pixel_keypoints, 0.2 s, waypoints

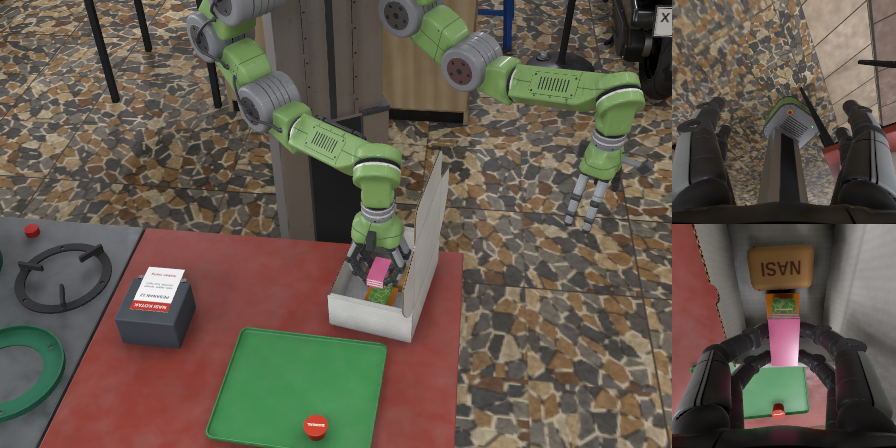R 81 90 1469, 5 74 68, 95 18 -27, 27, tips 18 -21 146, 18 22 146, -18 22 146, -18 -21 146. L 516 -43 1545, 4 74 67, -58 56 -58, 126, tips 18 74 147, 18 -74 147, -18 -74 147, -18 74 147. Base. Camera 1179, -4 -74 -68

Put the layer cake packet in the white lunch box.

R541510508534575507549580509t500511496i500484495m500484495r500515495 L765396500 B500500500
